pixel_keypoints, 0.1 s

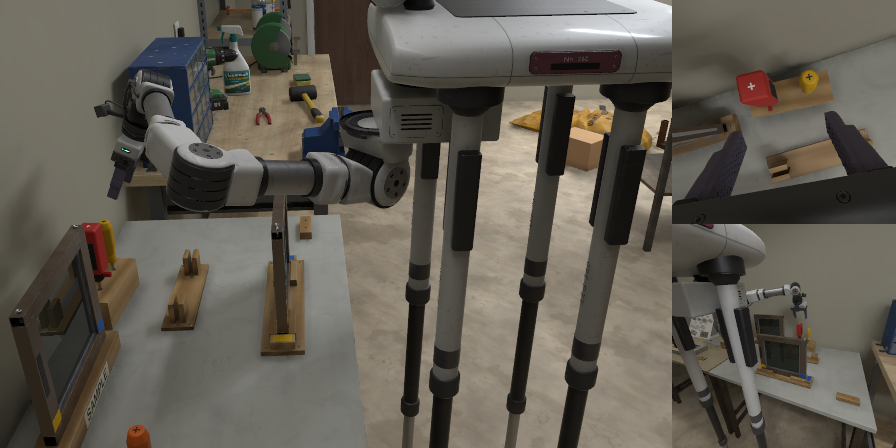R -450 -83 1388, -41 80 43, 4 -45 89, 75. Base. Camera 852, -1 -89 -45

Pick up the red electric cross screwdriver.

R276375487251463488268435488 B500500500
